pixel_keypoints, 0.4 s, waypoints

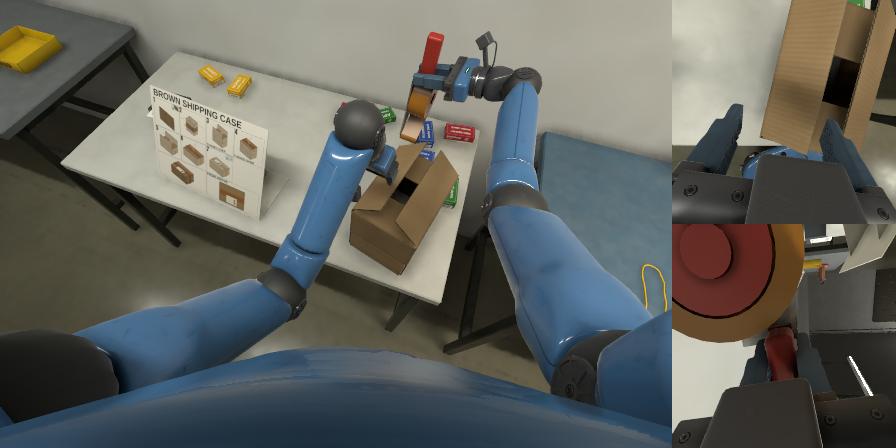R 210 -367 759, -84 -33 43, -48 81 -32, 26. L 83 -120 686, 21 13 97, 87 43 -25, 80. Base. Head 0 61. Camera 1655, 0 -48 -88

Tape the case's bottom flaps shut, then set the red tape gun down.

R633285500584271495581280506 L529388502555431501515406502 B463489462 E501500
